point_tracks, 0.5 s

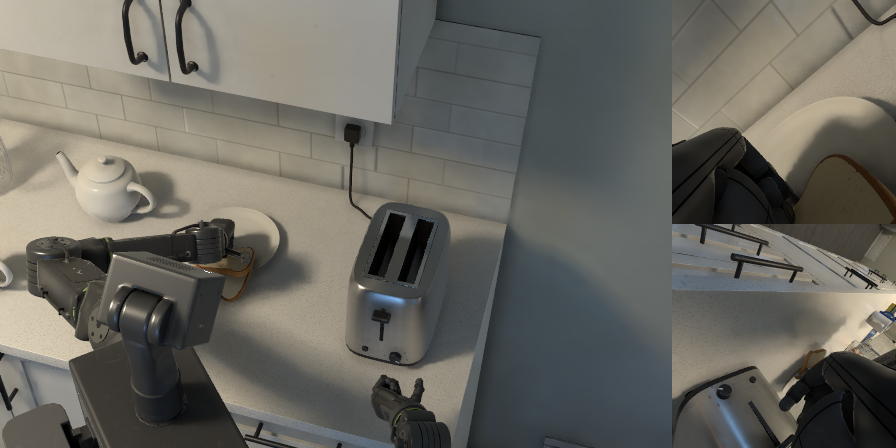R 118 277 1752, 36 -48 80, -87 13 47, 25, tips 12 13 105, 13 65 105, 6 37 62, -9 34 56, -18 33 50. L -227 53 2149, 2 53 85, -11 84 -53, 0, tips 18 -37 67, 14 -40 105, 5 -37 63, -9 -34 56, -19 -33 50. Camera 2490, 1 -71 -71
0: (380.7, 428.4, 1.656)
1: (415.2, 383.0, 1.741)
2: (391.5, 384.5, 1.762)
3: (0.012, 0.013, 0.105)
4: (0.013, 0.065, 0.105)
5: (0.006, 0.037, 0.062)
6: (-0.009, 0.034, 0.056)
7: (-0.018, 0.033, 0.050)
10: (221.1, 217.8, 2.047)
11: (226.8, 252.3, 2.143)
12: (228.4, 244.2, 2.154)
13: (0.018, -0.037, 0.067)
14: (0.014, -0.040, 0.105)
15: (0.005, -0.037, 0.063)
16: (-0.009, -0.034, 0.056)
17: (-0.019, -0.033, 0.050)

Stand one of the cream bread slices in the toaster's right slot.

0: (380.8, 428.5, 1.656)
1: (415.3, 383.1, 1.741)
2: (391.6, 384.6, 1.762)
6: (-0.008, 0.034, 0.055)
7: (-0.017, 0.033, 0.050)
10: (221.1, 208.4, 2.032)
11: (226.8, 242.4, 2.130)
12: (228.3, 234.2, 2.140)
13: (0.018, -0.038, 0.068)
14: (0.014, -0.039, 0.105)
16: (-0.008, -0.034, 0.056)
17: (-0.019, -0.032, 0.050)
